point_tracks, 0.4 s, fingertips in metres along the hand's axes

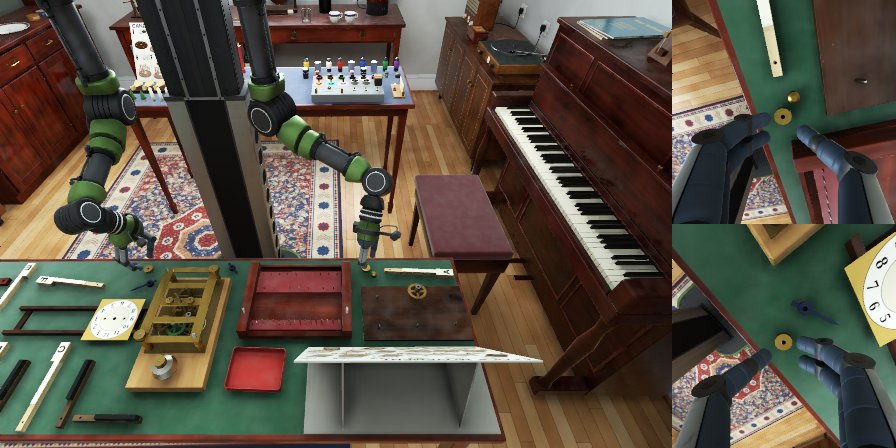R -560 102 1030, 2 72 69, -50 60 -62, 27, tips 0 -22 145, 12 22 146, -12 22 146. L 88 99 1025, 2 71 71, -33 67 -66, 28, tips 0 23 145, 12 -22 146, -12 -22 147. Base. Camera 1655, -1 -71 -71
0: (123.9, 228.7, 0.947)
1: (148.4, 252.8, 1.044)
2: (134.7, 263.7, 1.015)
3 thumb: (0.000, -0.022, 0.145)
4 index: (0.012, 0.022, 0.146)
5 middle: (-0.012, 0.022, 0.146)
10: (367.6, 228.3, 0.940)
11: (363.3, 263.5, 1.009)
12: (367.9, 251.3, 1.041)
13 thumb: (0.000, 0.023, 0.145)
14 index: (0.012, -0.022, 0.146)
15 middle: (-0.012, -0.022, 0.147)
base: (0.000, 0.000, 0.000)

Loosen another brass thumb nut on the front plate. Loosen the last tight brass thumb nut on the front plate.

0: (112.9, 215.7, 0.883)
1: (141.0, 245.7, 0.973)
2: (122.8, 255.0, 0.947)
3 thumb: (0.000, -0.023, 0.146)
4 index: (0.012, 0.023, 0.147)
10: (353.2, 210.4, 0.886)
11: (347.6, 248.3, 0.957)
12: (356.5, 236.7, 0.986)
13 thumb: (0.000, 0.024, 0.145)
14 index: (0.012, -0.022, 0.147)
